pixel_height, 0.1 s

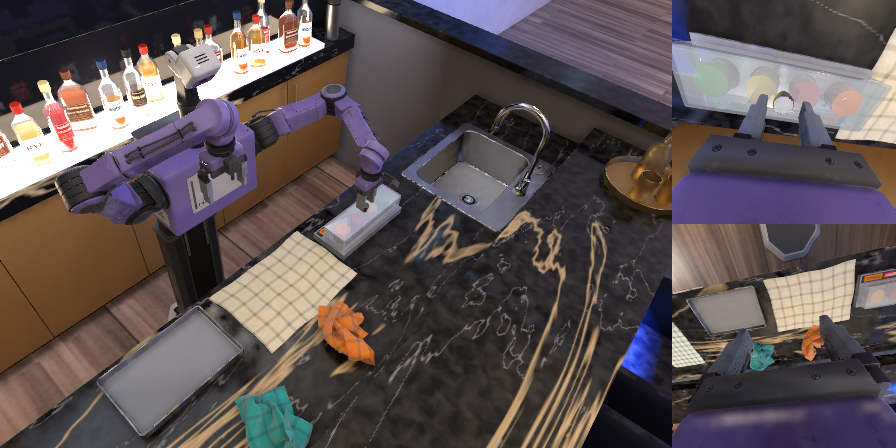R -209 826 866, 0 100 0, 66 0 75, 94. L 193 1135 1160, 0 100 0, -67 0 -74, 45. Base. Camera 1261, 6 73 68, 100 -8 0

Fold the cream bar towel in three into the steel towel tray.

R224187435 L365196150500500500500 B500500500
